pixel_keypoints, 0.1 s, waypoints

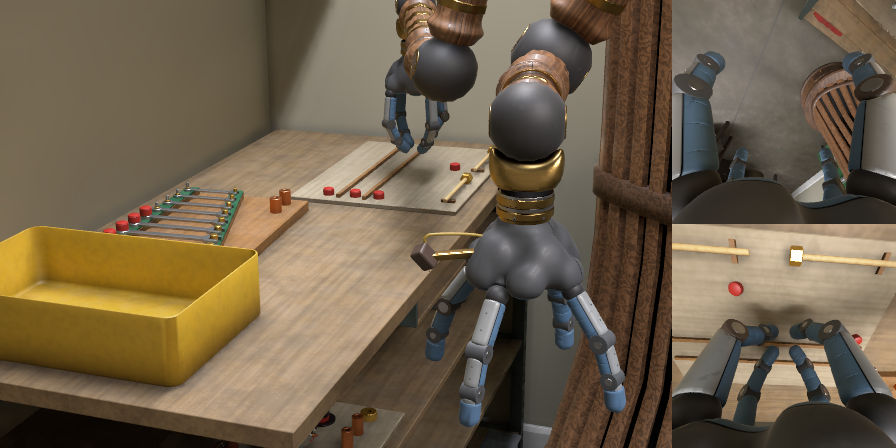R 163 -166 2288, 2 95 31, -89 16 -43, 29, tips 0 -25 179, 25 0 179, 0 24 179, -25 0 178. L 203 162 1233, 3 95 32, -80 -17 57, 195, tips 0 110 179, 110 0 179, 0 -110 179, -110 0 179. Base. Camera 653, -2 -95 -32

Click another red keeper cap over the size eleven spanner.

R594291509602374509585379510t500500500i500500500m500500499r500500500 L685567500599683500773756499 B500500500
